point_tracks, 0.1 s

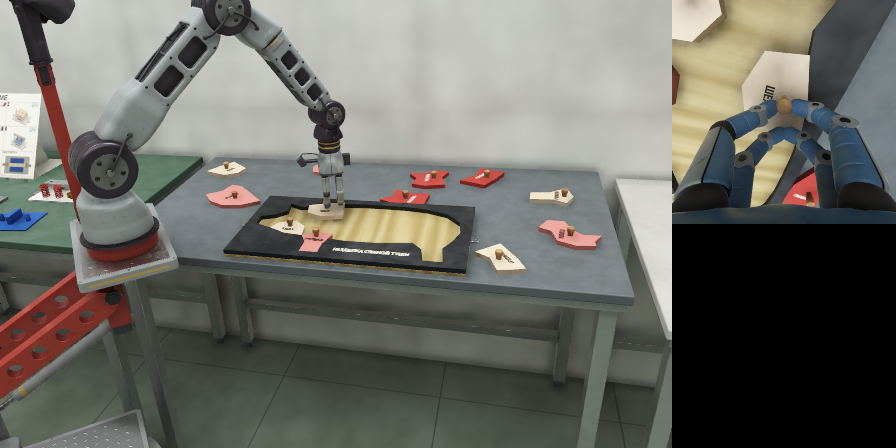R -7 -66 1666, 7 89 46, -6 -46 89, 11, tips 18 -13 146, 18 14 146, -18 5 146, -18 -5 146. Base. Camera 739, -6 -89 -45
0: (329.4, 159.1, 1.611)
1: (333.0, 201.7, 1.652)
2: (332.4, 197.1, 1.679)
3: (0.018, -0.013, 0.146)
4: (0.018, 0.014, 0.146)
5: (-0.018, 0.005, 0.146)
6: (-0.018, -0.005, 0.146)
base: (0.000, 0.000, 0.000)

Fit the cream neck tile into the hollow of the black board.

0: (329.6, 160.6, 1.613)
1: (333.0, 202.3, 1.660)
2: (332.6, 199.2, 1.677)
3: (0.018, 0.007, 0.135)
4: (0.018, -0.016, 0.130)
5: (-0.018, -0.026, 0.126)
6: (-0.018, 0.026, 0.126)
